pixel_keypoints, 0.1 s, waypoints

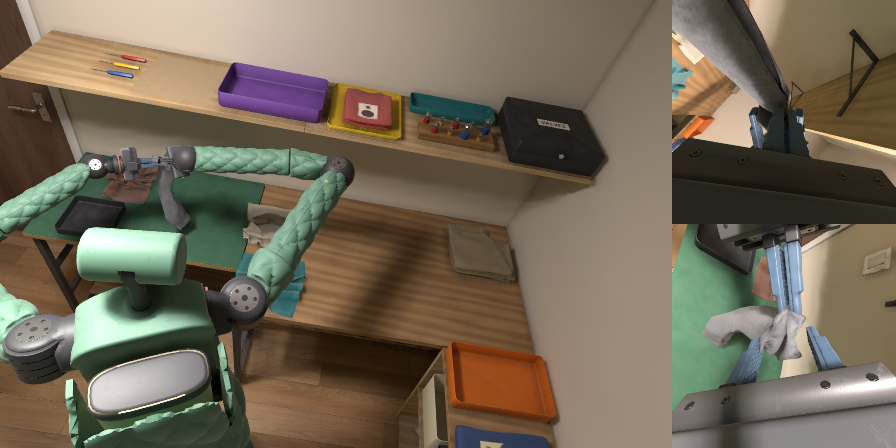R -617 -223 1640, -59 -3 80, -19 -97 -17, 57. L -659 -230 1636, 86 -15 49, 3 -94 -33, 4. Base. Camera 1547, 15 -67 -73

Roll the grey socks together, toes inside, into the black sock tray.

R345405500337425500332394500 L288410500323404501323409499 B500500500
